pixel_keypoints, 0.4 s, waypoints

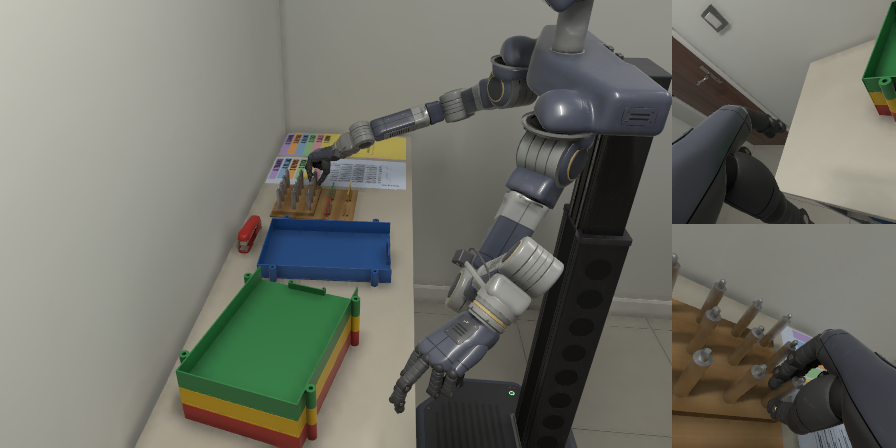R -66 -143 1824, -19 79 59, -87 -41 28, 9, tips 15 33 125, 24 56 126, 7 58 125, -10 40 66, -21 39 60. L 139 249 840, -15 89 44, 86 -10 50, 96, tips 15 12 123, 24 -103 125, 6 -106 125, -10 -40 66, -21 -39 59. Base. Camera 868, 0 -86 -52

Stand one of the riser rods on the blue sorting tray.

R485384500482433500476430499t501510497i499498498m499499498r500500497l500500497 L610650500620733500560761500t500499501i500497499m500500500r500500500l501500501 B500500500
